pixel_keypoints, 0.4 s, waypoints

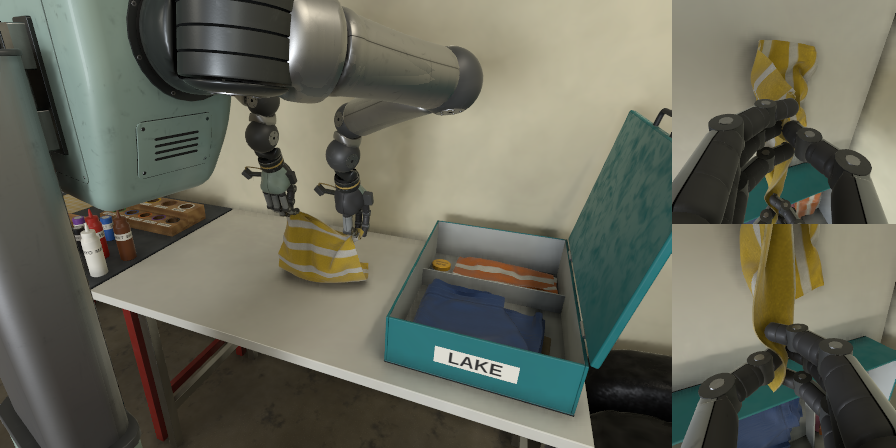R 51 16 1062, 15 72 67, 38 -67 64, 0, tips 0 -7 145, 23 -6 144, 0 8 149, -23 -3 144. L -128 -41 1103, 18 69 70, 38 -70 60, 0, tips 0 8 144, 23 2 144, 0 -8 149, -23 4 144. Base. Camera 648, -1 -91 -41

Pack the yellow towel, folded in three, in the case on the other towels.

R502523480503587462506580465t500513494i500499500m500485494r500500500 L424503476434558461431565457t500490495i500500500m500513495r500500499 B500500500
